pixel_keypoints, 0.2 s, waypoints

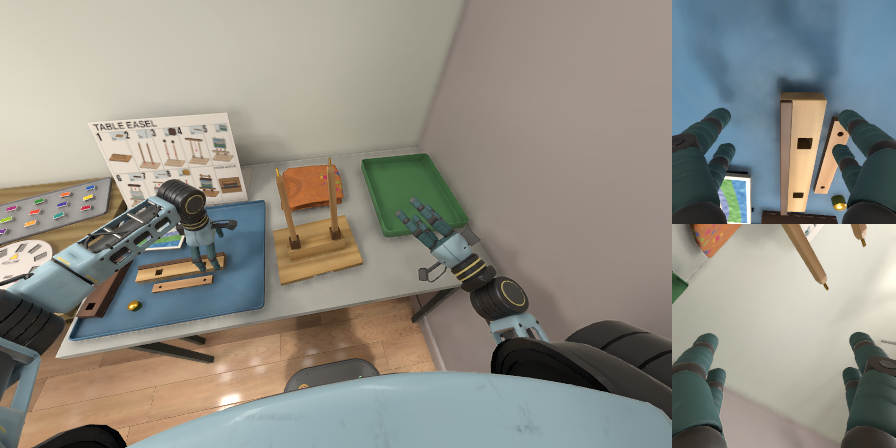R 179 -26 499, -55 -75 38, -54 -3 -84, 112, tips 19 -66 131, 19 66 131, -19 66 131, -19 -66 131. L -368 77 664, -14 60 79, 20 79 -57, 95, tips 18 56 131, 19 -55 132, -19 -56 131, -19 56 131. Base. Camera 637, 0 -59 -81

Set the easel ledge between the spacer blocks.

Rt500500500i500500500m500500500r500500500 L366509529377571523381517528t500500500i500500500m500501500r500500500 B500500500
